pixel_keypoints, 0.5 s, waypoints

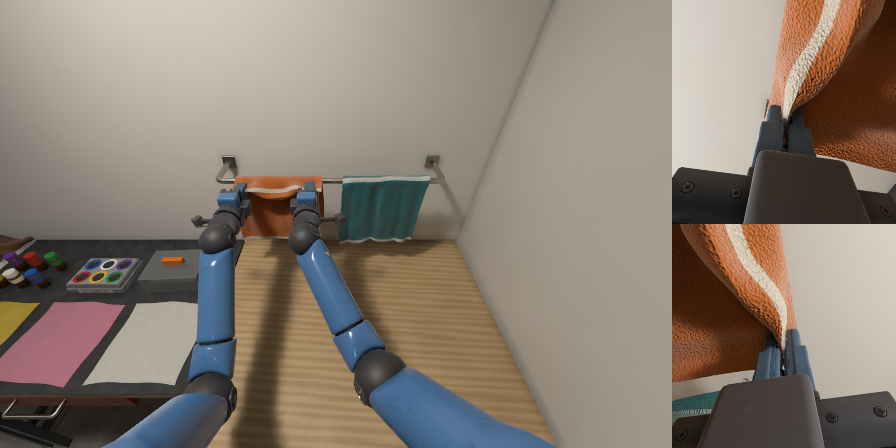R -77 -108 785, -2 -64 76, 0 -77 -64, 8. L -278 -104 783, -2 -64 77, 0 77 64, 8. Base. Head 0 40. Camera 1433, 0 -77 -64

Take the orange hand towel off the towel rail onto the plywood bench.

R471482495473449492473442500 L393484494406451491405443499 B500500500 E500501
